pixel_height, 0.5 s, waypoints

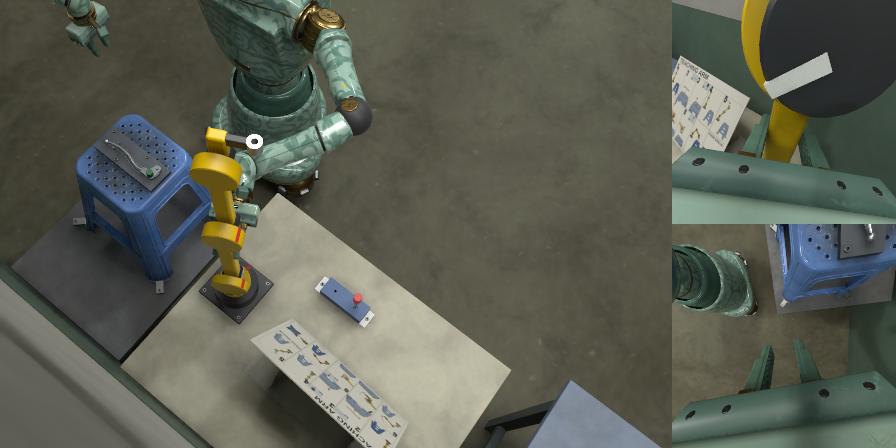R -539 1624 1120, 10 99 -6, -53 0 -85, 30. L -155 1539 508, -17 20 -97, -99 0 17, 38. Base. Camera 1877, 6 93 35, 100 -7 0

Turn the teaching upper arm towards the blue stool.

R100046254 L225252337499537499490 B500500500
